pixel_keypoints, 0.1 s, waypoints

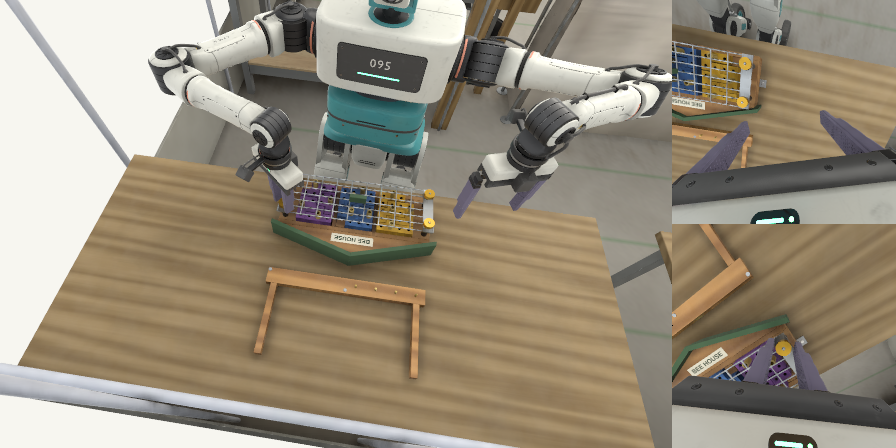R -133 -56 919, -3 50 87, -65 -67 36, 35. L 342 -37 818, -5 50 86, 98 -13 13, 128. Base. Camera 878, 4 -50 -87

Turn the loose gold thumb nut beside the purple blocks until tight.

R442422500457471507438461494 L673429507679468508620485504 B500500500
